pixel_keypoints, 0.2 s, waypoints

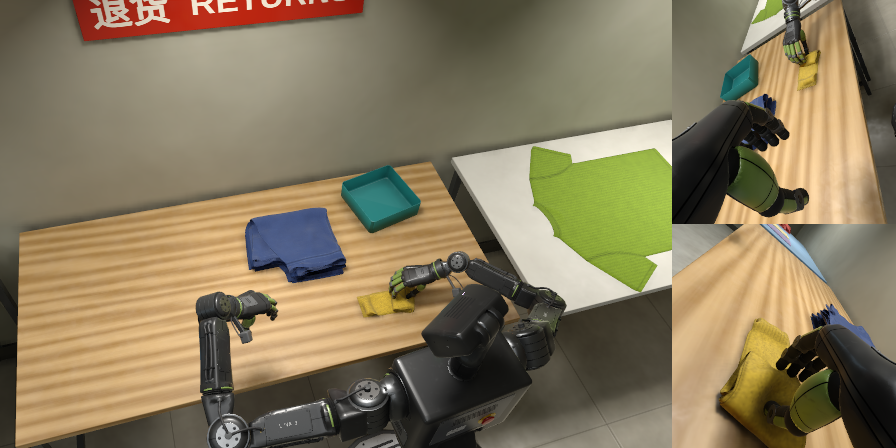R 217 234 1968, -39 61 69, -91 -16 -37, 37, tips 15 22 124, 21 74 126, 4 74 125, -13 75 122, -28 76 109. L -203 267 1600, -1 59 80, -75 53 -40, 59, tips 15 -10 125, 21 -84 125, 4 -84 125, -13 -85 121, -28 -87 110. Base. Camera 1673, 8 -64 -77

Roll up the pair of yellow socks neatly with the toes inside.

R582576503573609504555605502t500497501i500500500m500500500r500500500l500500500 L418616497410664496435634498t500500500i500501500m500501500r500500500l500501500
